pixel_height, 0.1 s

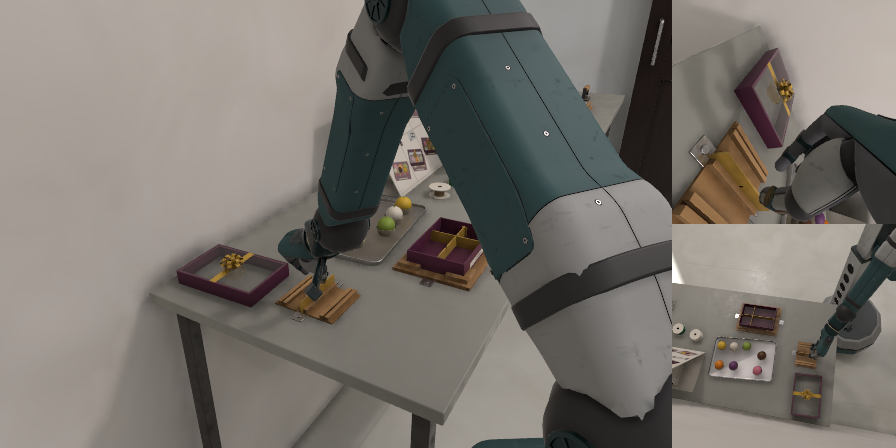R -56 483 790, 22 86 47, -79 -12 60, 11, tips 15 28 124, 15 65 126, 7 44 74. Base. Camera 548, -1 44 90, 100 3 0

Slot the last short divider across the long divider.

R310279053501498500501t500500500i500500500m500500500 B500500500
